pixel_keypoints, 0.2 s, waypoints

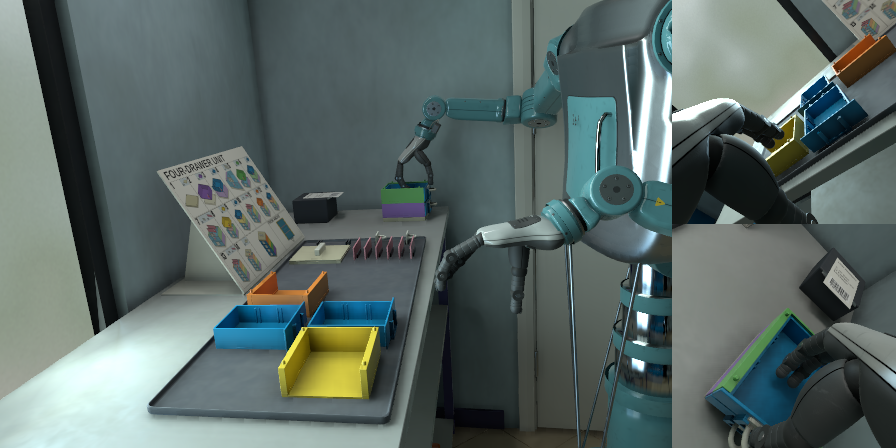R 240 -117 1597, 32 93 16, -90 24 35, 55, tips 15 12 124, 22 81 125, 4 82 125. L 208 100 791, -33 91 23, 94 33 6, 96, tips 15 12 123, 21 -106 124, 4 -106 125. Base. Camera 1184, -9 -97 -23

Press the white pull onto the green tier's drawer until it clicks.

R570390503593445503569454503t500500500i500500500m500500500 L674487500678619500604582500 B500500500
